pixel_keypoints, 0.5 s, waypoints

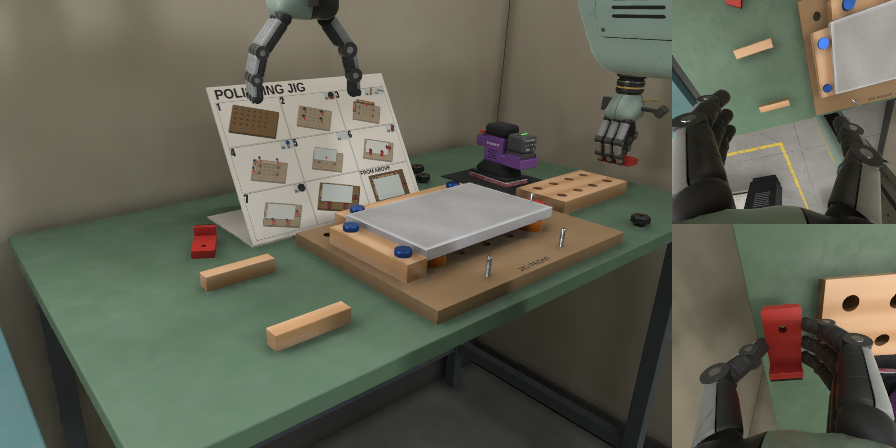R 677 -167 1375, -1 93 37, -80 21 -56, 34, tips 0 -26 144, 23 26 146, 0 26 146, -23 25 146. L -42 -184 764, 0 94 35, 96 -10 26, 119, tips 0 69 145, 23 -68 147, 0 -68 147, -23 -68 147. Base. Camera 405, 0 -93 -36

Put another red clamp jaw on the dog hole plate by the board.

R777308418771387418761391422t500522492i500486496m500486496r500486496 L466151499519291500415297498t500500500i500500500m500500500r500500500 B500500500
